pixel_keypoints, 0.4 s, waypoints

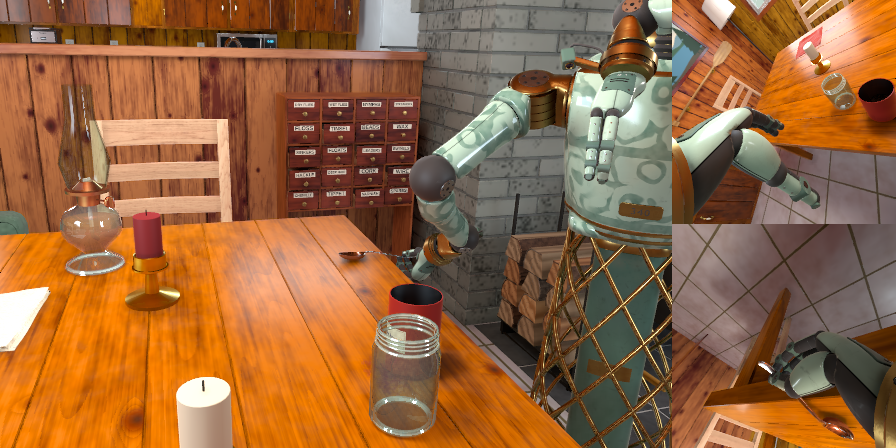R 147 70 1252, -45 -28 85, -24 95 19, 0, tips 16 36 103, 21 44 102, 5 45 104. L 324 -72 715, -2 95 30, 46 -26 85, 81, tips 13 10 103, 18 -89 104, 3 -89 105. Camera 429, 2 -95 -30

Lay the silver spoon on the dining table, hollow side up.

R600572499568536499565549499t501525486i496489495m498498499 L775262501762402500756423500
